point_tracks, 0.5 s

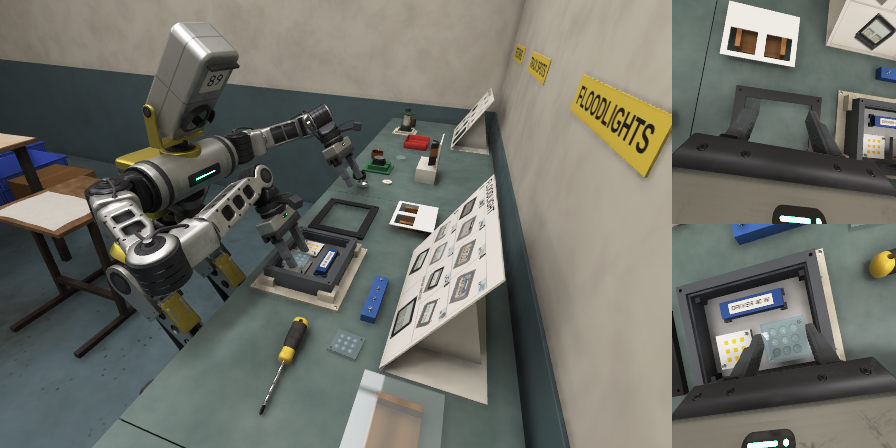R -94 77 859, 42 85 31, -33 46 -82, 59. L 56 -140 1080, 49 84 23, -40 45 -80, 64. Base. Camera 566, 4 -86 -50
0: (273.4, 212.0, 0.822)
1: (303.3, 245.9, 0.891)
2: (289.7, 263.1, 0.827)
10: (333.9, 142.8, 1.053)
11: (348.1, 182.4, 1.046)
12: (357.8, 173.0, 1.113)
base: (0.000, 0.000, 0.000)

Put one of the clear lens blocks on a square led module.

0: (273.8, 217.1, 0.829)
1: (302.6, 251.4, 0.894)
2: (290.7, 266.7, 0.837)
10: (334.0, 142.9, 1.053)
11: (348.3, 182.4, 1.046)
12: (358.0, 173.0, 1.114)
